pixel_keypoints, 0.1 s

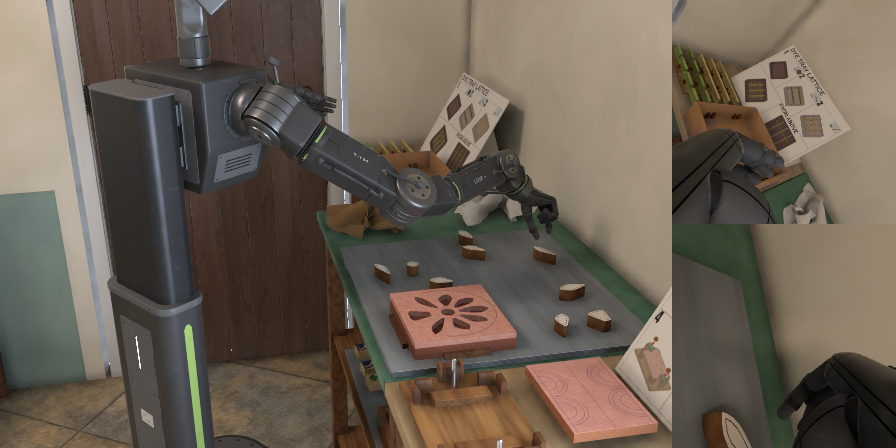R 478 18 1858, 27 96 7, 77 -26 58, 19, tips 13 17 105, 13 61 105, 5 36 62, -8 34 56, -18 33 50. L -26 -323 2102, 91 27 -32, -34 4 -94, 81, tips 13 10 103, 18 -89 104, 3 -89 105, -11 -90 102, -24 -88 86. Base. Camera 811, -3 -93 -38

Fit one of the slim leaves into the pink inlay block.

R691444502700521503708515501t500501500i500501500m500500500r500500500l500499500 L449300500482312500496318500 B500500500
